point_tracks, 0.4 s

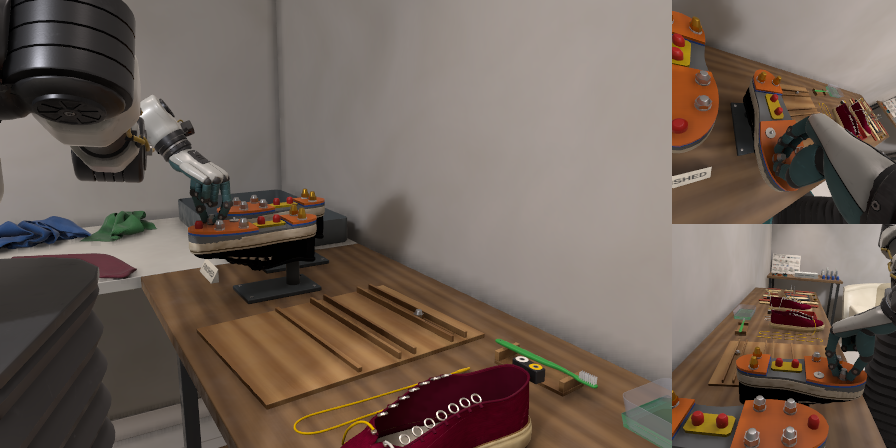R -249 -15 1121, 1 97 24, 97 4 -23, 10, tips 14 32 124, 24 57 125, 6 59 125, -10 43 56, -22 42 51. Base. Camera 418, -1 -97 -24
0: (207.2, 155.7, 1.093)
1: (204.3, 215.2, 1.124)
2: (218.2, 215.8, 1.117)
3: (0.014, 0.032, 0.124)
4: (0.024, 0.057, 0.125)
5: (0.006, 0.059, 0.125)
6: (-0.010, 0.043, 0.056)
7: (-0.022, 0.042, 0.051)
base: (0.000, 0.000, 0.000)

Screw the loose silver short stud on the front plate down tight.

0: (207.7, 155.9, 1.093)
1: (202.7, 215.2, 1.125)
2: (220.1, 216.1, 1.117)
3: (0.012, 0.029, 0.124)
4: (0.024, 0.061, 0.125)
5: (0.006, 0.062, 0.125)
6: (-0.010, 0.041, 0.056)
7: (-0.021, 0.041, 0.051)
